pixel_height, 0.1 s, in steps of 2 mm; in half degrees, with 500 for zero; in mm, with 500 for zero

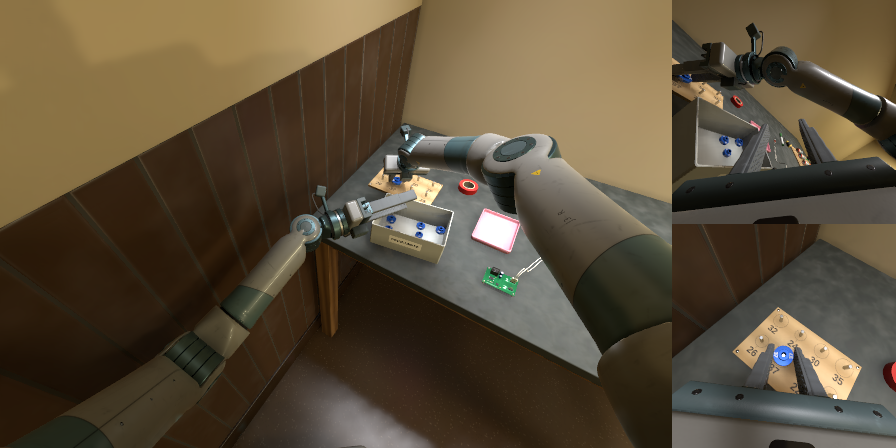R 210 656 818, 2 81 59, 100 0 -3, 36. L 170 510 548, 92 -4 38, 14 -89 -43, 55. Camera 1513, 0 74 68, 100 0 0

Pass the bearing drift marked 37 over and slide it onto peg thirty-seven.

R396177428500500500490 L404200502
